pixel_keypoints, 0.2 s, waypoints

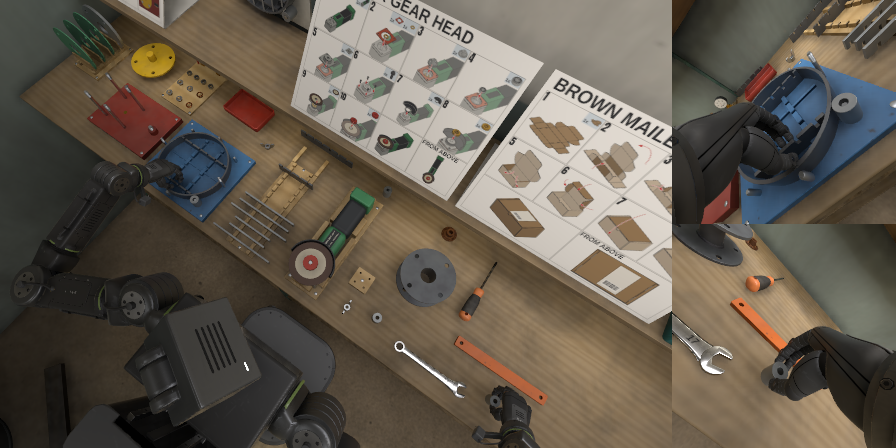R 389 432 871, -2 34 94, 50 -81 30, 17, tips 13 24 104, 20 54 105, 5 52 105, -8 36 47, -18 35 42. L -482 -125 1069, -1 30 96, -62 75 -24, 15, tips 13 -26 104, 20 -53 105, 5 -53 105, -9 -34 54, -19 -33 48. Base. Camera 1013, 2 -34 -94

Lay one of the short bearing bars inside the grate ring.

R682773499656770502659756497t501520493i498489497m500490496r500500500l500500500 L320409499334444498344428500t500501500i500500500m499499501r500500501l501500501
